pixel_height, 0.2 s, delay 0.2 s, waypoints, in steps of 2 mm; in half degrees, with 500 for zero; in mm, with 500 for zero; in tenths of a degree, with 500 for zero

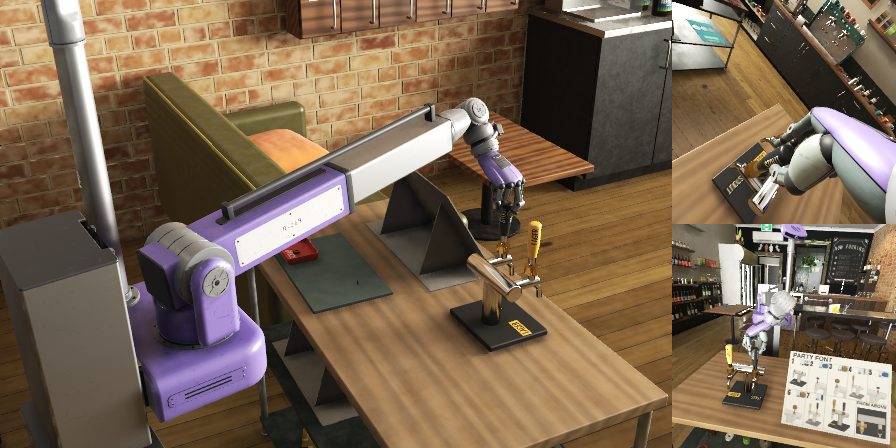R 365 828 1653, -1 100 0, 65 1 -76, 24, tips 14 28 122, 25 66 123, 6 67 123, -8 28 64, -17 31 56. Base. Camera 1886, -2 46 89, 100 4 0

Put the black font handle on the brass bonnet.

R505207529501395499509t500495500i500505500m500504500r499503509l499500511 B500500500
